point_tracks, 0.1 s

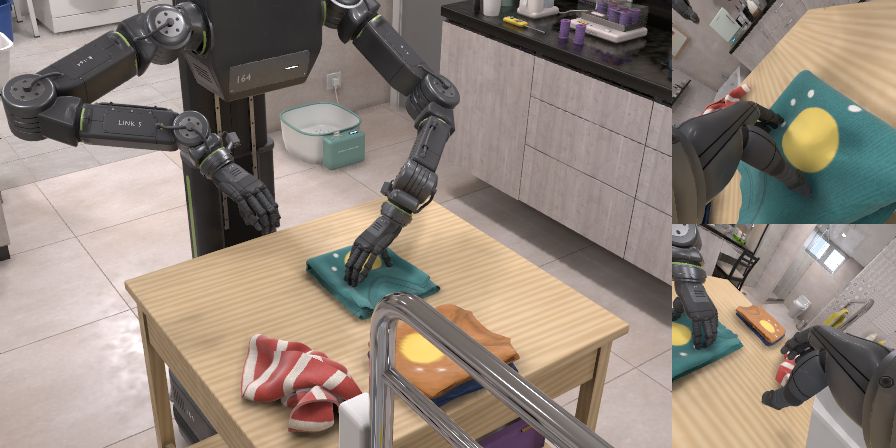R -137 -5 1557, 26 88 39, 72 10 -69, 57, tips 12 4 104, 18 74 105, 3 74 105, -11 75 102, -23 76 91. L 65 92 1708, -1 87 49, 83 -27 49, 81, tips 12 11 103, 18 -89 104, 3 -90 105, -11 -90 102, -23 -85 87. Base. Camera 1776, -1 -87 -50
0: (239.9, 160.1, 1.510)
1: (246.1, 218.2, 1.584)
2: (274.1, 222.3, 1.530)
3: (0.012, 0.004, 0.104)
4: (0.018, 0.074, 0.105)
5: (0.003, 0.074, 0.105)
6: (-0.011, 0.075, 0.102)
7: (-0.023, 0.076, 0.091)
10: (369.3, 216.6, 1.649)
11: (387.8, 261.7, 1.733)
12: (347.1, 276.8, 1.683)
13: (0.012, 0.011, 0.103)
14: (0.018, -0.089, 0.104)
15: (0.003, -0.090, 0.105)
16: (-0.011, -0.090, 0.102)
17: (-0.023, -0.085, 0.087)
base: (0.000, 0.000, 0.000)

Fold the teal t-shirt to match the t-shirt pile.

0: (240.1, 160.1, 1.510)
1: (246.2, 218.2, 1.584)
2: (274.4, 222.2, 1.530)
3: (0.013, 0.004, 0.104)
5: (0.003, 0.075, 0.105)
7: (-0.023, 0.076, 0.092)
10: (373.2, 216.6, 1.654)
11: (389.6, 261.6, 1.739)
12: (351.1, 277.1, 1.685)
13: (0.013, 0.010, 0.104)
14: (0.017, -0.089, 0.104)
15: (0.004, -0.090, 0.106)
17: (-0.024, -0.087, 0.086)
